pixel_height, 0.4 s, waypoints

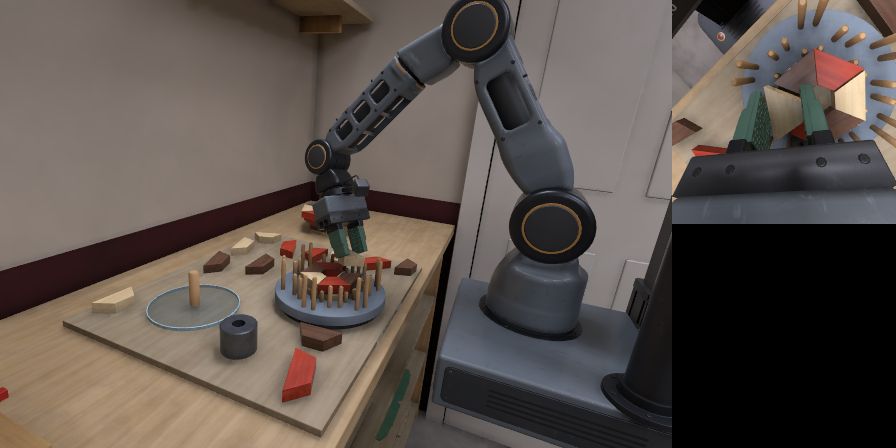R 45 255 690, 30 86 -41, -81 0 -59, 33. Base. Camera 373, 2 29 96, 100 -7 0

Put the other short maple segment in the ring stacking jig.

R349251111500500500467 B500500500
